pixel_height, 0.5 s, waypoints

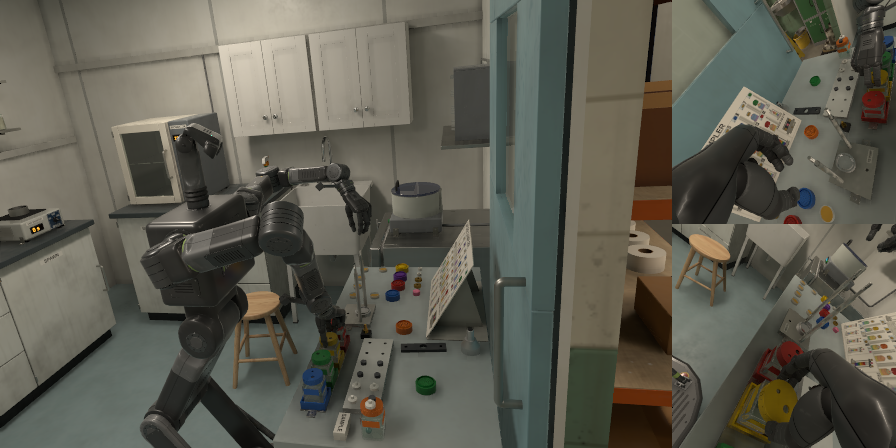R -104 775 1240, -1 100 0, 29 1 96, 47, tips 15 15 124, 24 77 125, 6 77 125, -10 41 57, -22 41 51. L 19 566 1595, 0 100 0, -60 0 80, 27, tips 15 -26 125, 24 -67 125, 6 -68 125, -10 -40 66, -21 -39 60. Base. Camera 867, -3 32 95, 99 10 0

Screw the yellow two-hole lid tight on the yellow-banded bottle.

R328336093500573498485t503532492i498485497m500484495r500502499l500500500 L357229303500500500501t500500500r500500500l500500500 B500500500
